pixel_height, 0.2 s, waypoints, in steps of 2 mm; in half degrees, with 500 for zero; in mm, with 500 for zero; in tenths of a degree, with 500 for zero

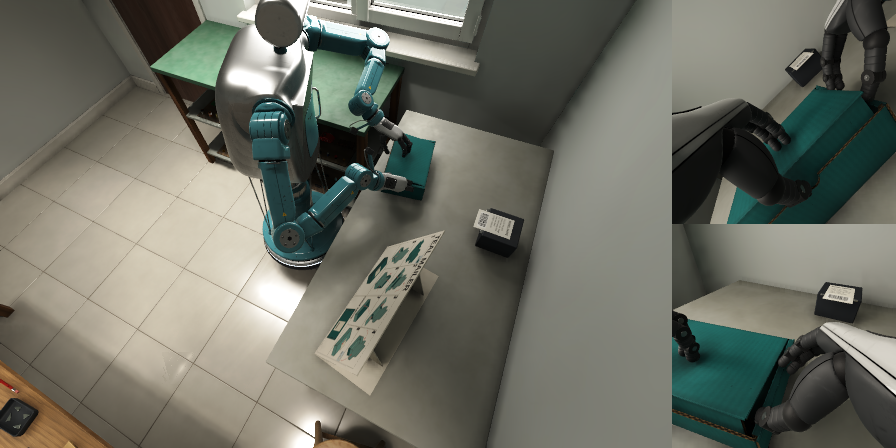R 163 939 725, 19 78 59, 93 5 -36, 58, tips 16 10 124, 21 82 125, 4 83 125. L 169 927 855, 23 97 -12, -86 26 44, 53, tips 15 -13 124, 21 -80 125, 4 -82 126. Base. Camera 1805, -5 86 51, 100 6 0

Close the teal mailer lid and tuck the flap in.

R396182428499500502501t494502500i499502500m500500500 L391152435505499509498t500499501i501500500m500501500
